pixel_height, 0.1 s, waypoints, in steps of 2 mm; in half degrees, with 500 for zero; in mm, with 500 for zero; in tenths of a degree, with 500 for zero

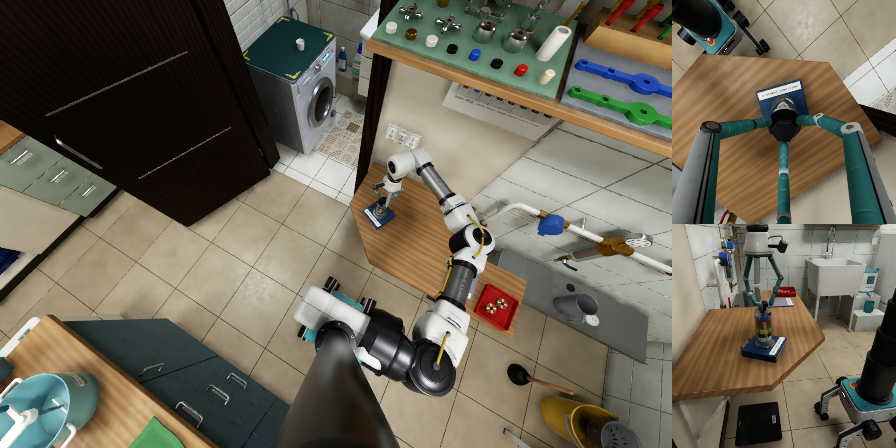R 232 999 508, 0 100 0, 18 0 98, 42, tips 0 -27 199, 24 14 200, -24 13 199. Base. Camera 1963, 0 93 36, 100 0 0

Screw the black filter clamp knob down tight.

R384199482500472500499t500501500i500500500m500500500 B500500500
